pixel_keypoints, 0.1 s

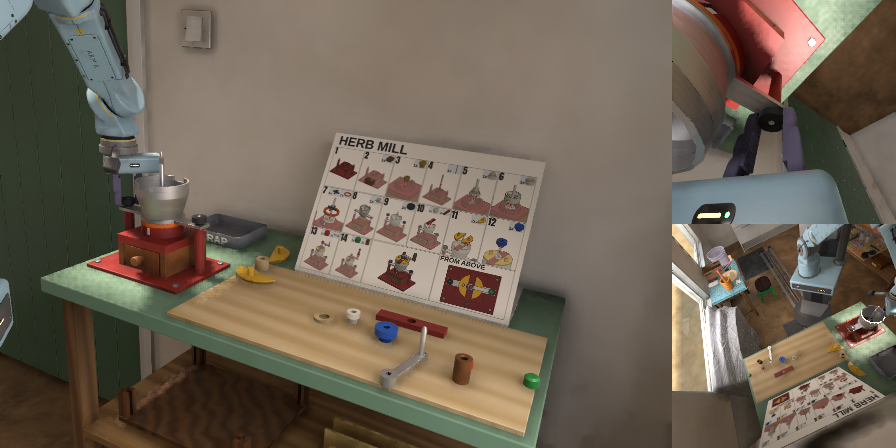R -422 -51 1073, -7 95 30, -90 7 -43, 25. Base. Camera 429, 7 -95 -30

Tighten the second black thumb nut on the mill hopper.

R283368506291459496281458515 B500500500
